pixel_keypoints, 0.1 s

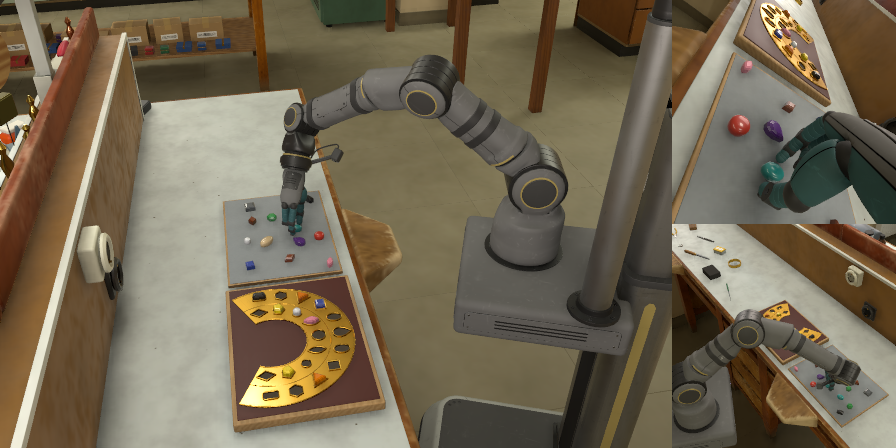R -84 3 1391, 3 82 57, -31 55 -77, 15, tips 13 20 104, 13 59 106, 5 36 62. Base. Camera 808, -3 -82 -57

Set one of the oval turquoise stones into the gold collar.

R455428500462496499457506502t500503501i500494500m500500500 B500500500
